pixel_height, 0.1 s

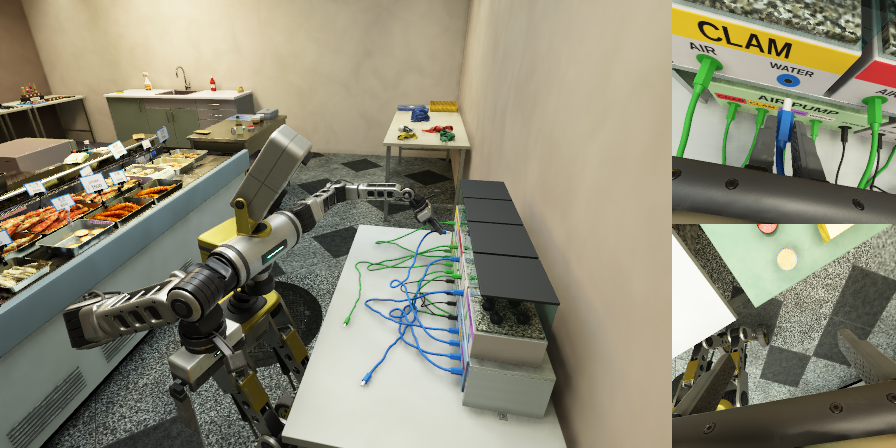R -211 550 456, 0 100 0, -50 0 -87, 110. L 409 727 1374, 65 74 -15, -22 0 -98, 16. Base. Camera 911, -1 45 89, 100 2 0

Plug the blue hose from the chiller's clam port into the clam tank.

R217393360 L442230179500500500484 B500500500
